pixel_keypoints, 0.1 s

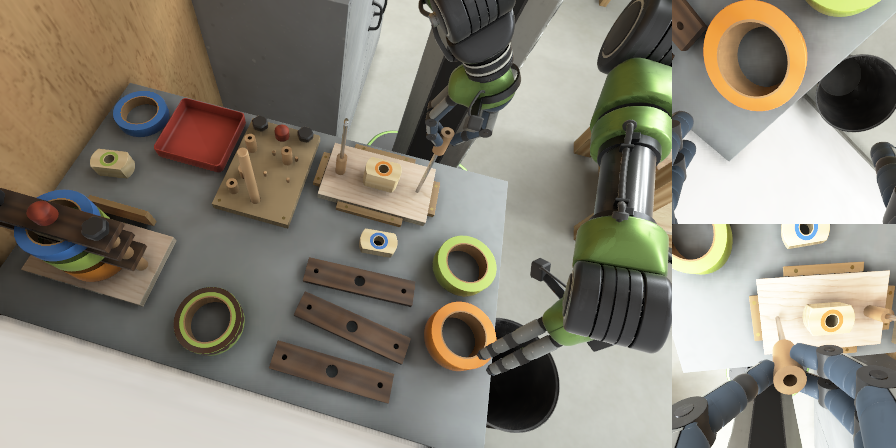R 187 -147 629, -14 40 90, -96 -27 -3, 9, tips 0 -13 144, 12 13 146, -12 13 146. L 291 177 570, -17 53 83, 90 -27 36, 126, tips 0 75 145, 12 -74 147, -12 -74 147. Base. Camera 1521, 6 -42 -91

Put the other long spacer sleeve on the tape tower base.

R646288500617370500605365500t500516493i500483492m500483492 L746633500722647500654701500 B500500500
